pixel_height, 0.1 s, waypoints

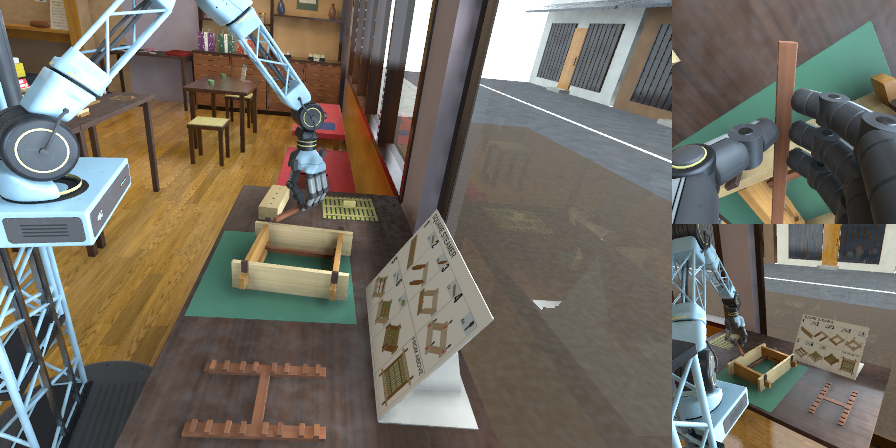R -55 525 1194, 3 100 -1, 83 -3 -56, 8, tips 0 -17 175, 30 14 178, 0 14 178, -30 14 178. Camera 663, 4 45 89, 100 -9 0

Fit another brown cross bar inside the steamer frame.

R304211138499524500492t500527486i500487495m500486494r500486495
